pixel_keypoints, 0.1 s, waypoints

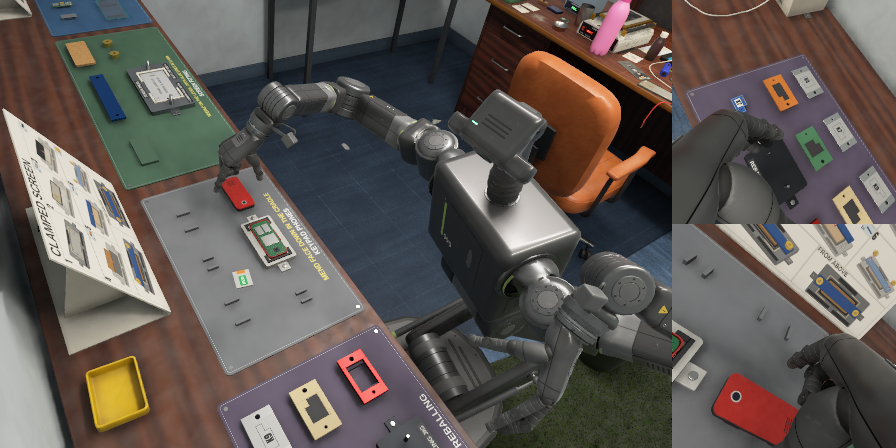R -238 -102 1195, -13 67 73, -86 30 -42, 67, tips 16 -9 124, 15 103 125, 6 44 74, -10 40 66, -21 39 60. L 215 226 703, -83 27 48, -15 -95 28, 96, tips 15 12 123, 21 -106 124, 4 -106 125, -13 -107 122, -28 -104 102. Base. Camera 1746, 11 -68 -73

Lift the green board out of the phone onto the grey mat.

R422418451431471449411481460t500524484i501475484m500500500r500500500l500501499 L737718500639673500658798500 B500500500
